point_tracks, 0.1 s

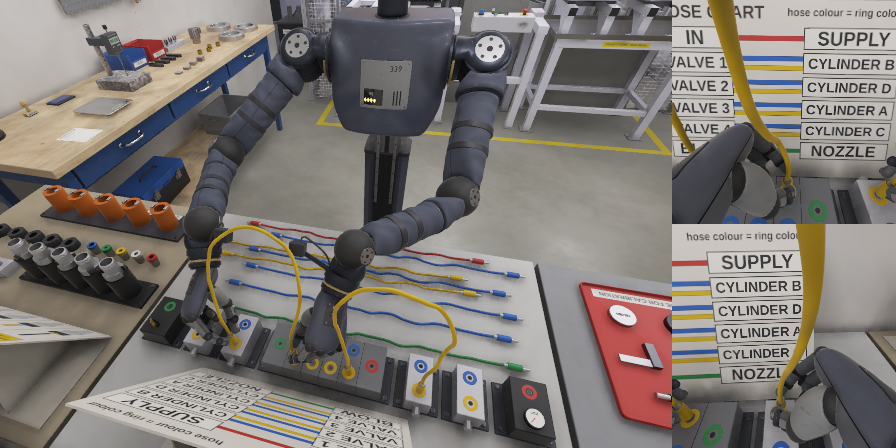R -210 215 629, 52 79 31, -56 60 -58, 4, tips 14 33 124, 18 60 125, 7 45 62, -10 43 56, -22 42 51. L -79 235 598, -55 63 55, -8 -70 71, 5, tips 10 -32 124, 16 -60 125, 7 -45 63, -10 -43 56, -22 -42 51. Base. Camera 674, -4 -72 -70
0: (186.5, 288.1, 0.591)
1: (232.1, 327.9, 0.636)
2: (222.8, 337.8, 0.622)
3: (0.014, 0.033, 0.124)
4: (0.018, 0.060, 0.125)
5: (0.007, 0.045, 0.062)
6: (-0.010, 0.043, 0.056)
7: (-0.022, 0.042, 0.051)
10: (327.2, 319.6, 0.532)
11: (292.7, 342.6, 0.607)
12: (292.4, 356.0, 0.589)
13: (0.010, -0.032, 0.124)
14: (0.016, -0.060, 0.125)
15: (0.007, -0.045, 0.063)
16: (-0.010, -0.043, 0.056)
17: (-0.022, -0.042, 0.051)
base: (0.000, 0.000, 0.000)

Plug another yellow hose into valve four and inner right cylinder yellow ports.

0: (185.9, 286.9, 0.587)
1: (231.8, 327.0, 0.632)
2: (222.6, 336.8, 0.618)
3: (0.015, 0.033, 0.124)
5: (0.007, 0.044, 0.064)
6: (-0.010, 0.043, 0.057)
7: (-0.021, 0.041, 0.052)
10: (326.9, 317.7, 0.530)
11: (292.3, 340.7, 0.606)
12: (292.0, 354.6, 0.587)
13: (0.010, -0.031, 0.124)
14: (0.015, -0.061, 0.126)
15: (0.007, -0.045, 0.064)
17: (-0.021, -0.042, 0.051)
base: (0.000, 0.000, -0.001)
